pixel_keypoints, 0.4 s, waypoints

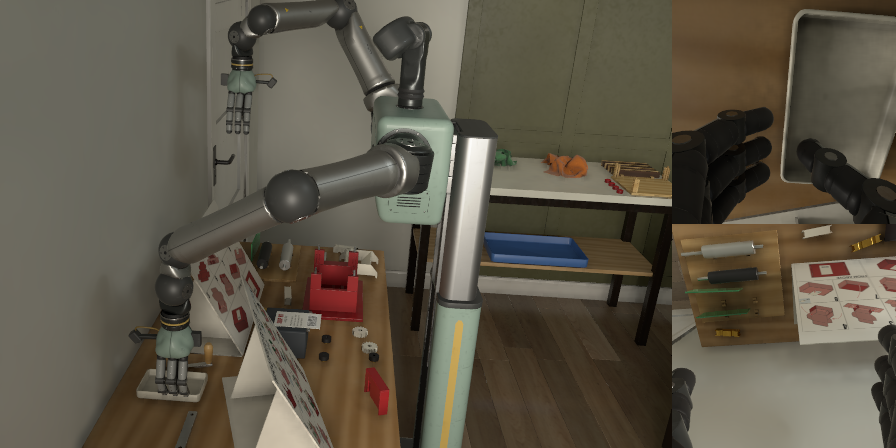R -262 -283 1914, -5 93 35, -2 35 -94, 126, tips 0 -75 145, 23 74 147, 0 74 147, -23 74 147. L -343 346 1486, -5 93 35, 5 -35 93, 18, tips 0 19 145, 23 -17 147, 0 -17 147, -23 -17 147. Base. Camera 909, 6 -93 -35

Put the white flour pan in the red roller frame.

R406283500409339500402356500 L340678506344742508339758504t500500500i500500500m500500500r500500500 B500500500
